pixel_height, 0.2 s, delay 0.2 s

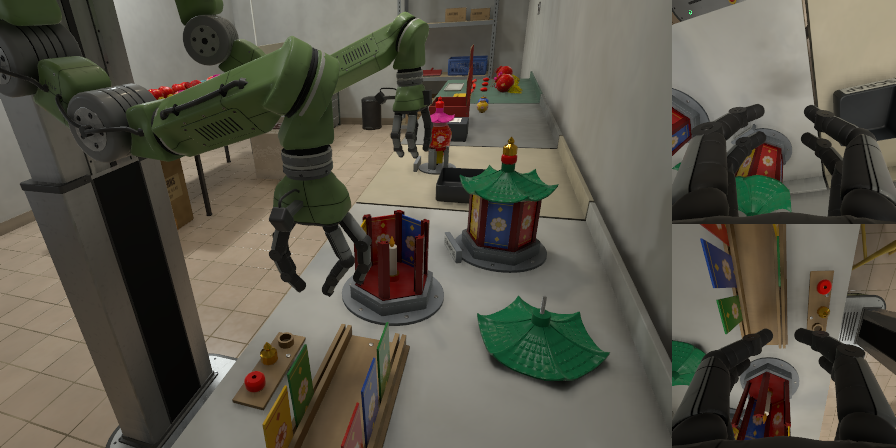R -43 311 487, 0 100 1, -94 0 33, 23, tips 19 -20 146, 18 20 146, -18 51 146, -18 -51 147. L 169 291 1004, 6 100 -4, 56 0 83, 44, tips 18 30 147, 18 -30 146, -18 -30 147, -18 30 147. Base. Camera 473, -3 43 90, 100 6 0

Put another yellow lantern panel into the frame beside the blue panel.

R283345142499501500499t500500500i500501499m500500501r500500500 L413148182500500500501i500500500m500500499r500500500 B500500500
